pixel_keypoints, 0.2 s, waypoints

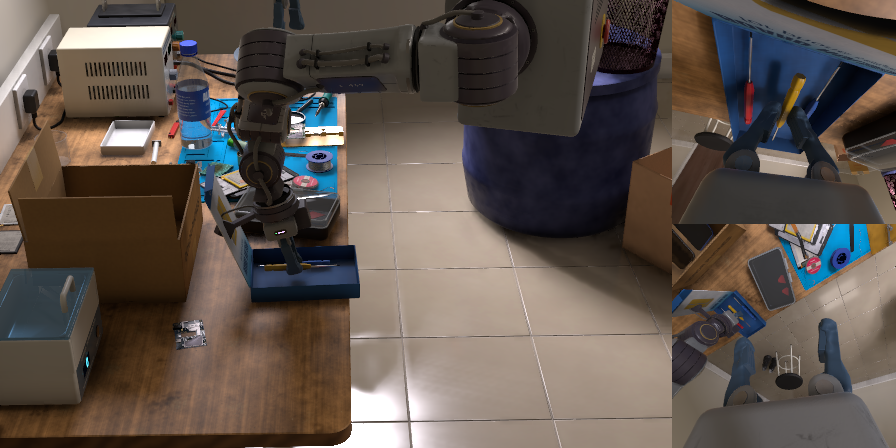R -76 -305 1764, 2 87 50, 30 -48 83, 72. L -66 59 1726, 24 84 49, -5 -49 87, 8. Base. Camera 1689, -2 -87 -50

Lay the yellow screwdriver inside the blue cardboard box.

R448119500 L437468504457560502457571506 B500500500
